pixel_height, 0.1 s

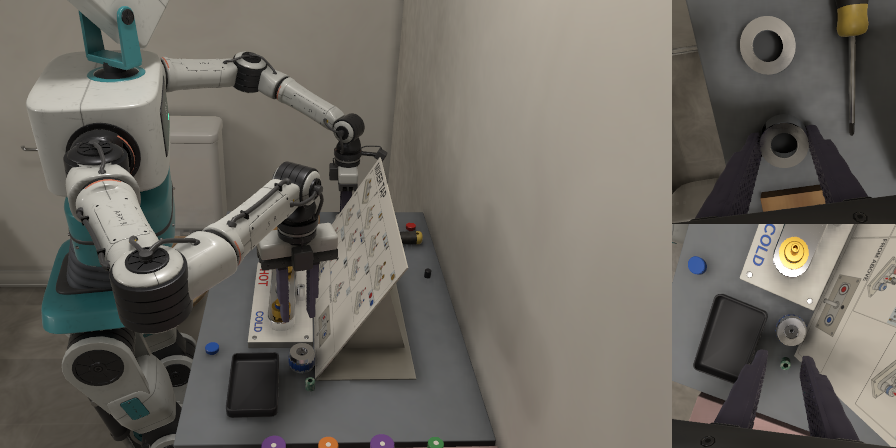R -48 691 802, 0 100 0, 96 0 29, 36. L 47 818 1327, 0 100 -1, 4 -1 -100, 49. Base. Camera 840, 2 53 85, 100 -3 0

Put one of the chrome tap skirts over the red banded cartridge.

R297310149 L342214031500500500494 B500500500
